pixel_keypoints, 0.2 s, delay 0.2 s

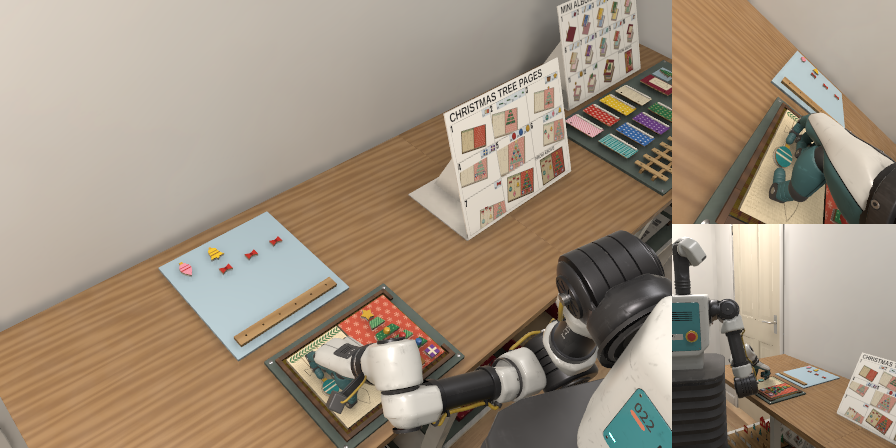R -11 292 1111, -9 70 71, -68 -57 47, 26, tips 16 18 107, 16 73 108, 6 45 64, -10 43 57, -22 42 51. Base. Camera 1008, 9 -70 -71

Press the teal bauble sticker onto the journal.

R498681496500749498485726496t501501499i500501499m500499508r500499506l500499504 B500500500
